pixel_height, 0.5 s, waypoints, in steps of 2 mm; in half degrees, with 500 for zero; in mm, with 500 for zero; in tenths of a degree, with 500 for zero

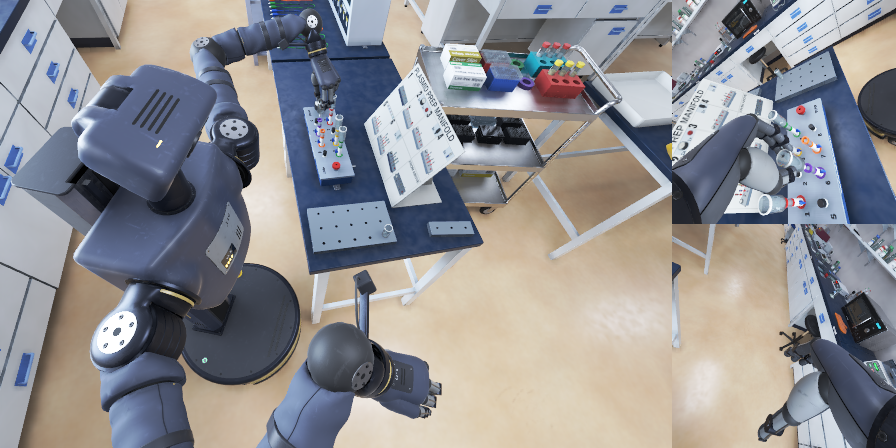R 144 553 38, 0 100 0, 98 0 -18, 96, tips 15 -12 123, 21 106 124, 4 106 125, -13 107 122, -28 104 102. L 13 670 866, 0 100 0, -56 0 83, 18, tips 15 -31 124, 24 -64 125, 7 -64 125, -10 -42 56, -22 -42 51. Base. Camera 1663, 8 86 51, 100 -9 0

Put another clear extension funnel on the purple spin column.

R390374555 L320105490500500500485t501488497i499506498m500505498r500500501l501501501 B500500499
